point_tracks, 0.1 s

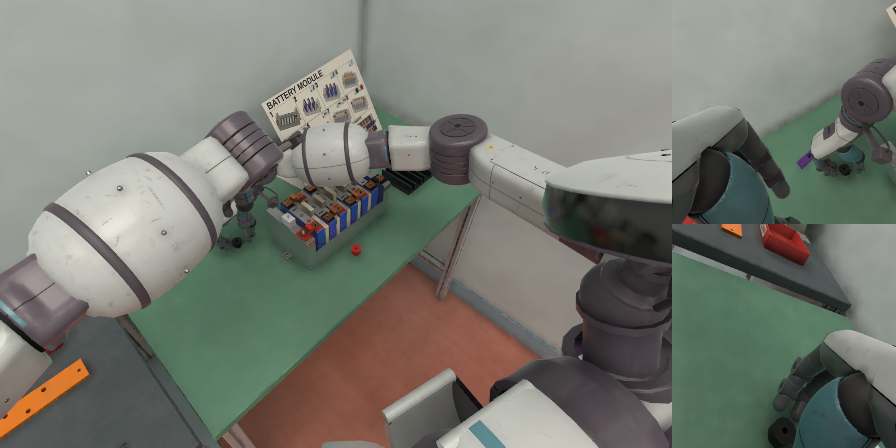R -272 42 1062, 2 66 75, -96 22 -17, 40, tips 21 28 153, 33 88 155, 9 89 155. L -195 -17 742, 2 66 75, 77 47 -43, 11, tips 22 -36 153, 23 -81 155, 9 -54 93. Base. Camera 850, -2 -66 -75
0: (225.7, 208.1, 0.972)
1: (246.8, 235.9, 1.067)
2: (224.8, 240.9, 1.057)
3: (0.021, 0.028, 0.153)
4: (0.033, 0.088, 0.155)
5: (0.009, 0.089, 0.155)
10: (217.7, 166.2, 0.651)
11: (238.6, 217.9, 0.735)
12: (227.9, 210.4, 0.749)
13: (0.022, -0.036, 0.153)
14: (0.023, -0.081, 0.155)
15: (0.009, -0.054, 0.093)
base: (0.000, 0.000, 0.000)

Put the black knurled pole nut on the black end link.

0: (225.7, 208.2, 0.972)
1: (246.2, 236.2, 1.066)
2: (225.4, 240.9, 1.057)
3: (0.021, 0.030, 0.153)
4: (0.033, 0.085, 0.155)
5: (0.009, 0.087, 0.155)
10: (217.8, 166.3, 0.652)
11: (238.7, 218.0, 0.735)
12: (227.9, 210.5, 0.749)
13: (0.022, -0.036, 0.154)
14: (0.023, -0.080, 0.155)
